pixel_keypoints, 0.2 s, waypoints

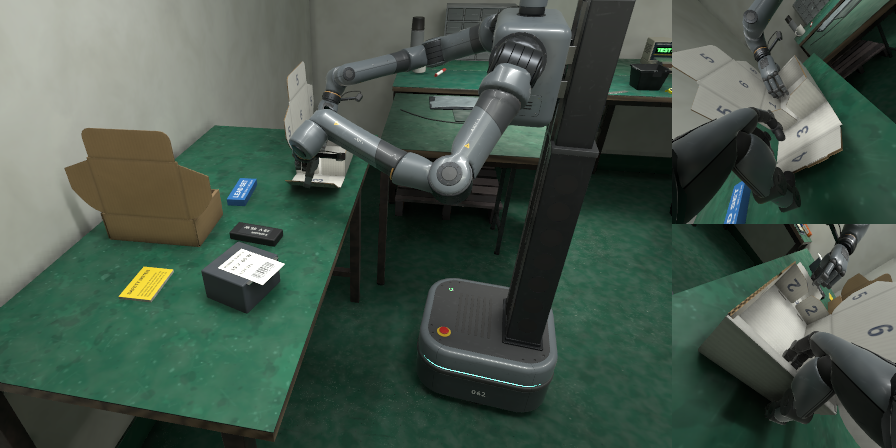R -43 -288 1642, -20 77 61, -26 56 -79, 57, tips 17 9 124, 27 83 125, 6 83 125, -16 83 121. L -80 -133 1342, -13 72 68, 3 69 -72, 29, tips 17 -15 108, 27 -78 109, 6 -44 75, -13 -40 67. Base. Camera 662, -2 -84 -54

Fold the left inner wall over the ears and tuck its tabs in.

R493334502489374499485385507t501505500i500496500m500499500r500496500 L475392495471450498471436493t502498499m500499500r500500500 B500500499
